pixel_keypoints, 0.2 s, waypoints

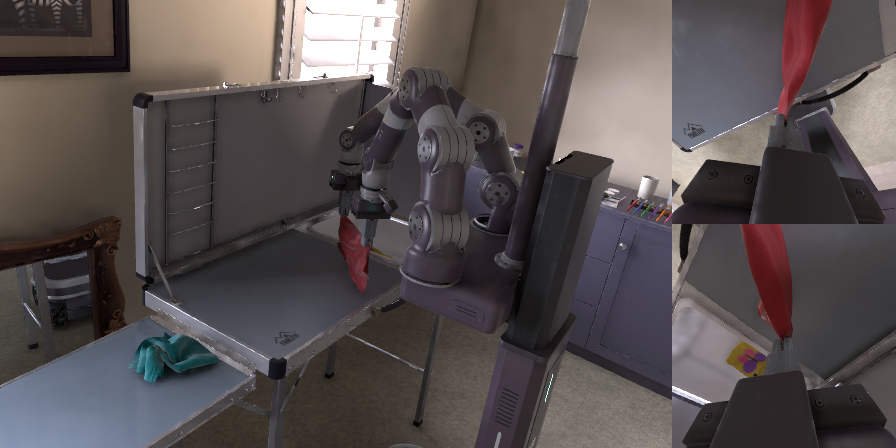R 24 -38 1776, -10 92 37, -96 1 -29, 2. L 82 46 1579, -11 92 37, 95 -1 30, 2. Base. Camera 1580, 11 -92 -37

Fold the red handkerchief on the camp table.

R510423499510480500501481497 L542462504539525504534525505 B500501500
